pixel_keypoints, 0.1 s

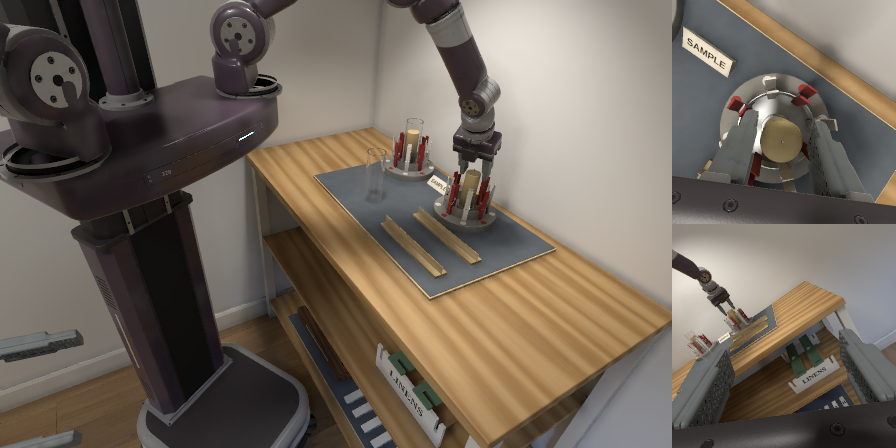R -286 173 421, 93 -13 35, 30 82 -49, 94. L 344 -133 978, 24 56 79, 79 37 -50, 46. Base. Camera 1408, 2 -82 -57

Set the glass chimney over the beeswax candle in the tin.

R113792500234665500230828500 L637344482648405484622394484 B500500500
